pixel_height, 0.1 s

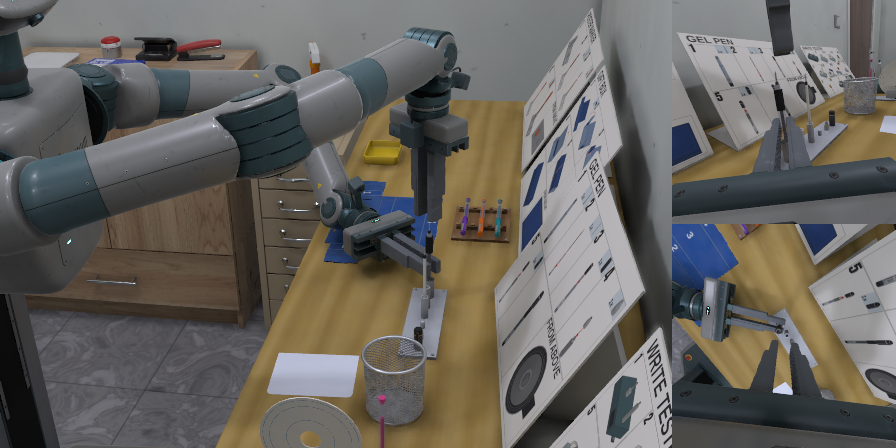R 119 648 1293, 0 100 0, 63 0 -78, 19. L 123 763 1312, 56 1 -83, -83 -1 -56, 10. Base. Camera 828, -2 46 89, 100 4 0

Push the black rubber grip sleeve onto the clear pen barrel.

R423224182500497500497 L428265064500500500490 B500500500
